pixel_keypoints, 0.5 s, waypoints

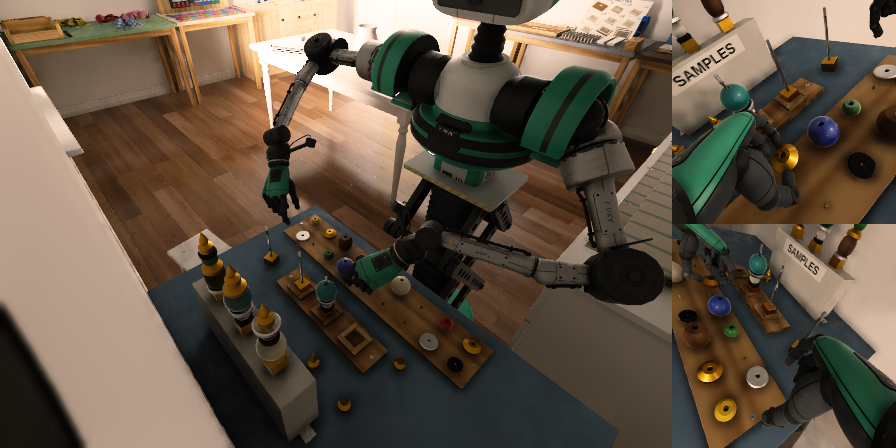R -126 -30 989, 25 79 57, -21 62 -76, 45, tips 15 4 126, 15 86 121, 6 43 74, -10 40 66, -21 39 59. L 66 142 851, -13 56 82, 93 -20 29, 20, tips 17 -22 107, 17 -70 108, 6 -45 63, -10 -43 56, -22 -41 51. Base. Camera 702, 1 -76 -66

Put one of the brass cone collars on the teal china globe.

R441430500458475495453491505t501511488i500493491m500500500r500500499l500500499 L527522365519564378509570377t501487495i502513495m500500500r500500500l500500500 B500500500
